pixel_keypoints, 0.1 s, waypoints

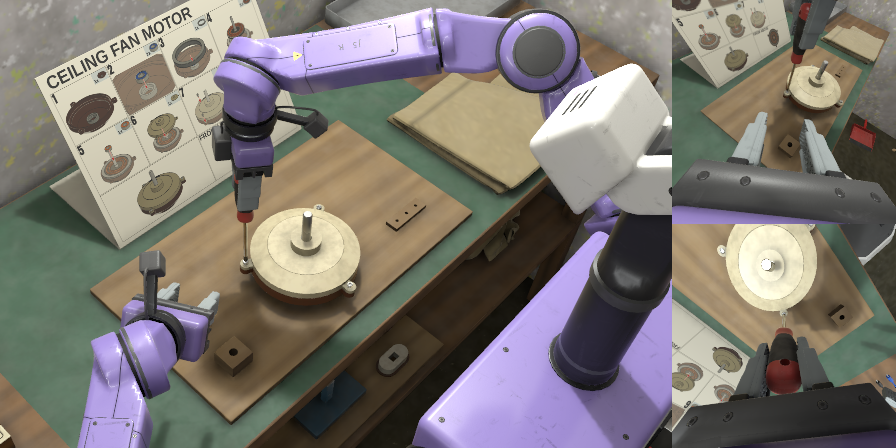R -127 -46 1196, -12 65 75, 25 75 -61, 33. L -182 97 1087, 15 -24 96, 97 21 -9, 42. Base. Camera 1924, 8 -65 -75

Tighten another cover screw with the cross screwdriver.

R413349496407438487412452505 L323664501380620500333604500 B500500500
